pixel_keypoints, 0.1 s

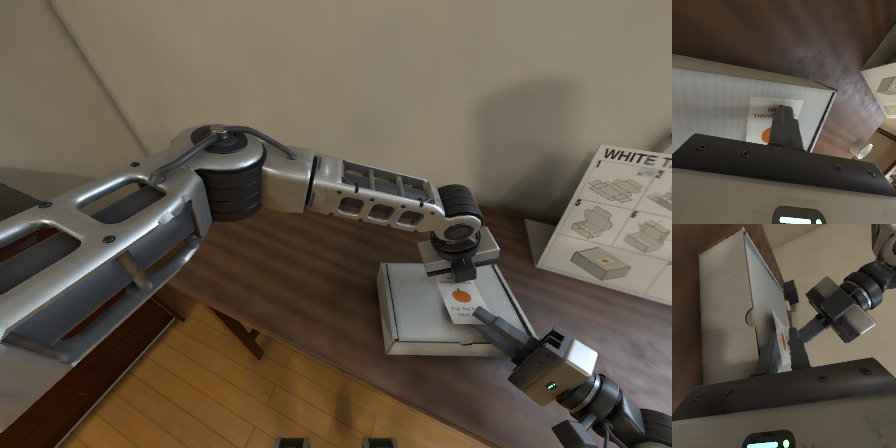R 249 165 387, -62 -46 63, 0 -81 -59, 15. L 247 104 451, 43 57 70, 90 -28 -32, 0. Base. Head 0 46. Camera 491, 0 -70 -72

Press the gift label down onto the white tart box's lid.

R731733500638649499646632499 L616533507625576506614578506 B500500500
